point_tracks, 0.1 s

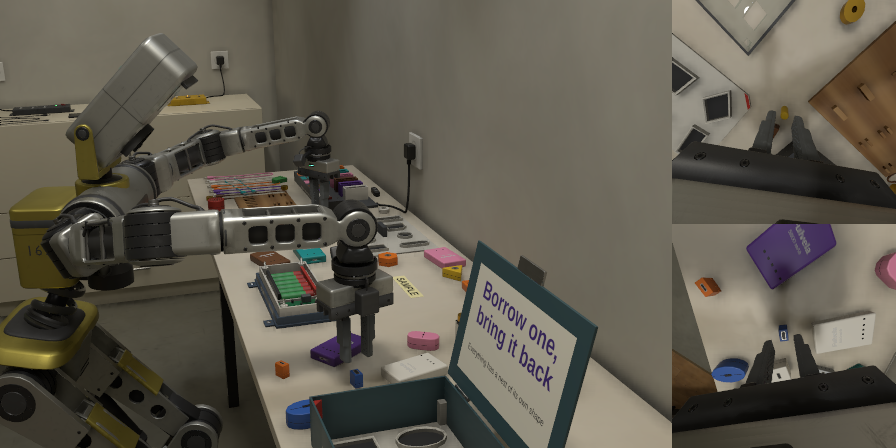R 32 198 1255, 3 95 30, 86 -17 47, 28. L -42 -54 2102, 3 95 30, -70 -20 69, 24. Base. Camera 1430, -3 -95 -30
0: (353.8, 278.1, 1.218)
1: (342.1, 353.6, 1.243)
2: (368.3, 345.9, 1.266)
10: (317.3, 157.4, 2.066)
11: (313.2, 200.7, 2.117)
12: (324.7, 203.7, 2.087)
base: (0.000, 0.000, 0.000)

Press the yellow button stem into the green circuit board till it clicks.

0: (353.9, 278.2, 1.218)
1: (342.2, 353.7, 1.243)
2: (368.4, 346.0, 1.266)
10: (317.4, 162.5, 2.069)
11: (313.4, 205.7, 2.120)
12: (324.8, 208.8, 2.090)
